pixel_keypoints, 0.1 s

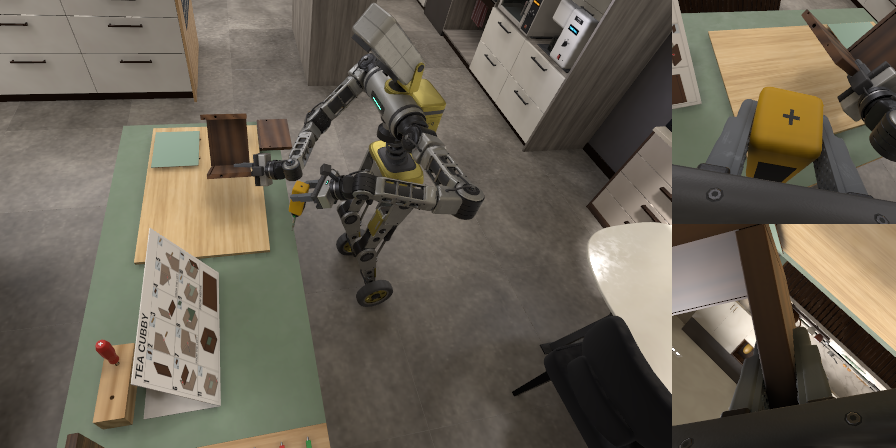R -350 -197 1424, -96 -5 26, 2 96 28, 16. L -110 -94 1158, -89 4 46, 30 -72 63, 42. Base. Camera 2019, 11 -63 -77

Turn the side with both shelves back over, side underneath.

R433420497402418499403426494 L498446500465441497459459502 B500500500
